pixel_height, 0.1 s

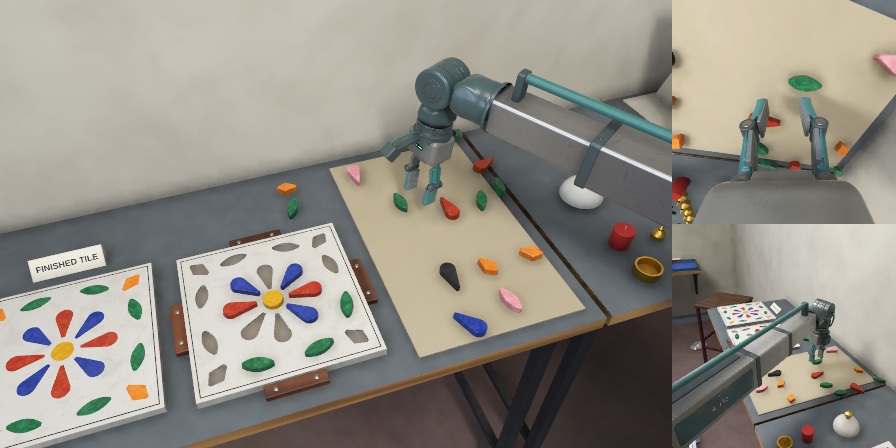R 135 719 820, -10 99 -2, -56 -4 83, 40. Base. Camera 780, -3 70 71, 100 4 0

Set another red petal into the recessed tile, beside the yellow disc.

R445172061500495502500
